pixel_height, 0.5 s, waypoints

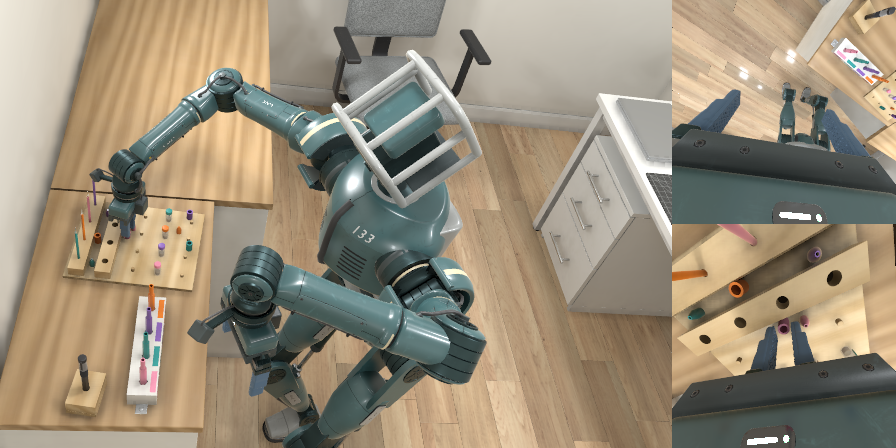R -254 1384 1194, 0 100 0, 21 0 98, 20. L 39 978 612, 0 100 0, -42 0 91, 110. Base. Camera 1428, 14 72 68, 98 -19 0

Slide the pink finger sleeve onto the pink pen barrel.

R127230035500500500480 L242355450 B500500500
